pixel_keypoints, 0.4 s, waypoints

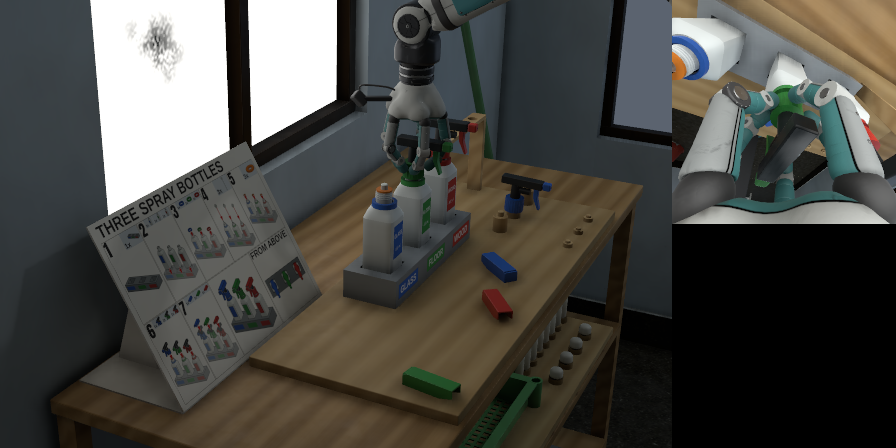R 137 -107 1922, 0 92 40, 82 -23 52, 34, tips 0 -23 145, 24 -12 147, 19 20 147, -13 21 146, -17 -13 145. Base. Camera 882, 1 -92 -40

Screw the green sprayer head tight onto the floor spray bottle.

R578310500559414497593401503t500486501i512501499m504510500r491509501l482501501 B500500500
